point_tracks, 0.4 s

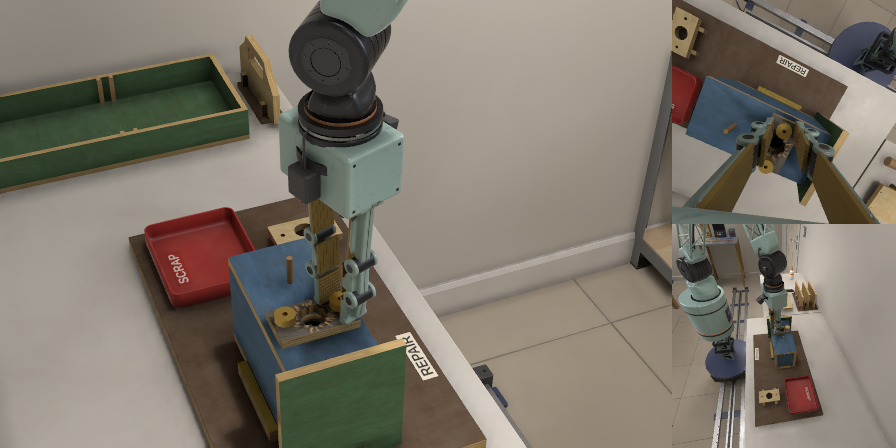R 5 82 1333, 0 78 62, 64 48 -60, 35. Camera 1094, 0 -78 -62
0: (339.2, 212.2, 1.258)
1: (324.4, 280.3, 1.349)
2: (354.0, 303.9, 1.316)

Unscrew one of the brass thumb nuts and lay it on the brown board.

0: (339.4, 212.3, 1.258)
1: (338.4, 276.8, 1.354)
2: (340.1, 307.6, 1.311)
